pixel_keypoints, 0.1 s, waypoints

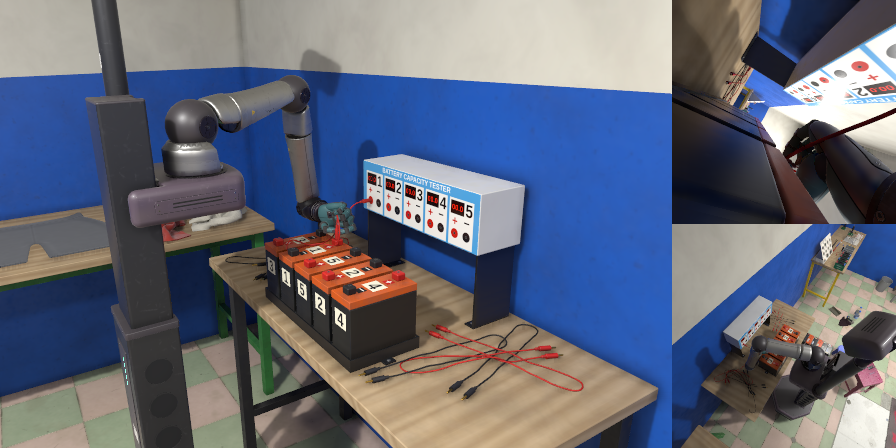R 1 24 1447, -15 37 -92, 97 -11 -21, 0, tips 12 38 105, 19 56 108, 7 45 63, -10 43 56, -22 42 51. Base. Camera 1502, -2 -95 -32

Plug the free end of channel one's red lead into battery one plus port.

R507487502497512502504510502t500498500i500502500m500500500r500500500l501499501 B500500500
